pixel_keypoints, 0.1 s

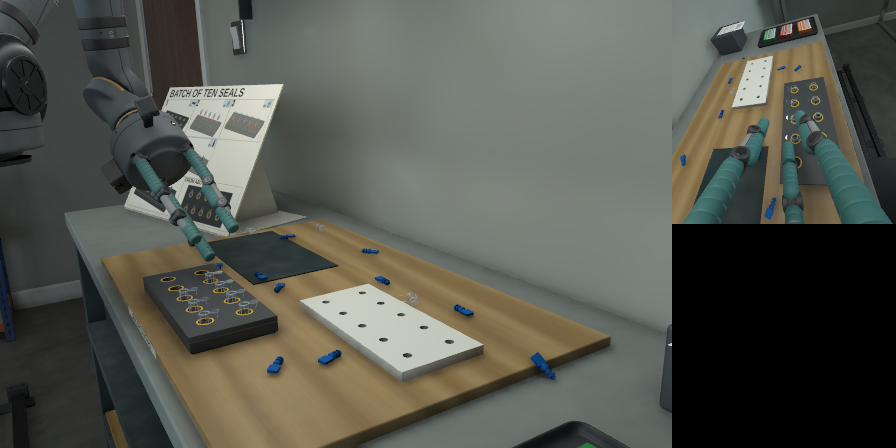R -161 14 736, 56 69 -45, -53 -12 -84, 44. Base. Camera 278, -4 -97 -25

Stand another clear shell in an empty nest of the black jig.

R353399515409500530368513549 B500500500
